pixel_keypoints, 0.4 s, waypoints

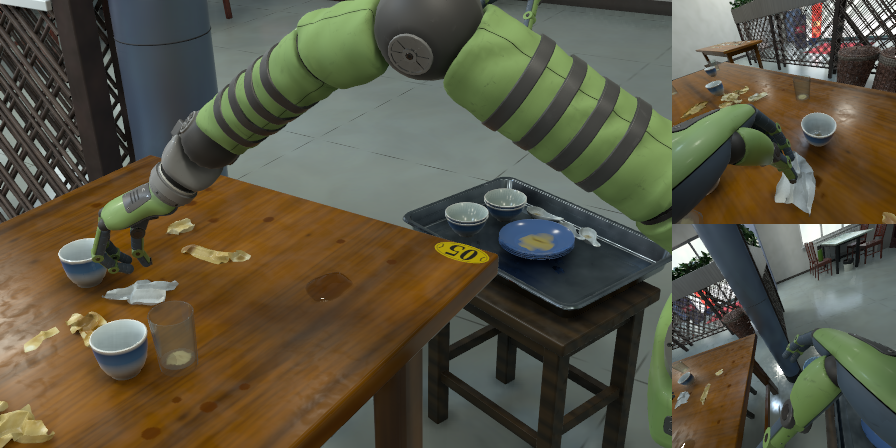R 281 -342 1433, -56 82 -9, -55 -29 78, 118, tips 15 -28 141, 23 110 144, 6 110 144. L -288 51 1198, -11 68 73, 94 -18 30, 11, tips 15 -28 146, 23 -54 144, 6 -54 144. Camera 1407, -5 -88 -47

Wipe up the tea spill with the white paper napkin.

R697131500689210500633198500 L293491522312571520293577521t500501500i500500500m500500499
